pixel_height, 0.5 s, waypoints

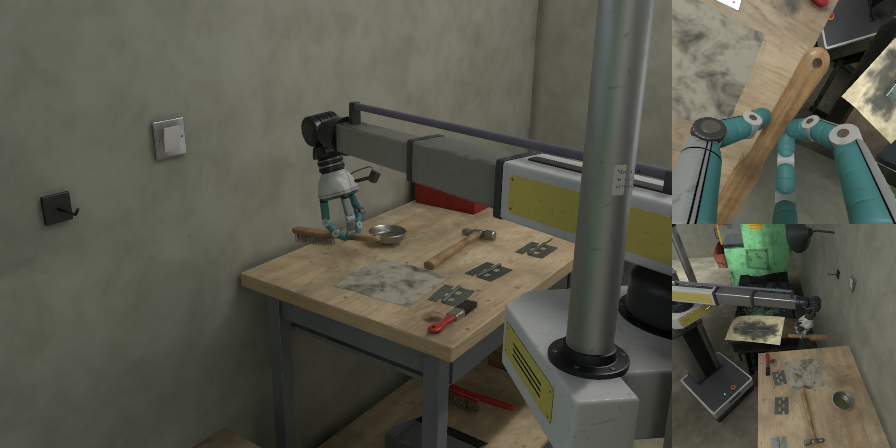R 19 543 1502, 23 95 -20, -65 0 -76, 13, tips 0 -22 147, 5 8 142, -8 7 144. Camera 722, -1 33 95, 100 2 0

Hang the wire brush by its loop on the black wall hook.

R335237178500569500487t499529483i504481497m507479490
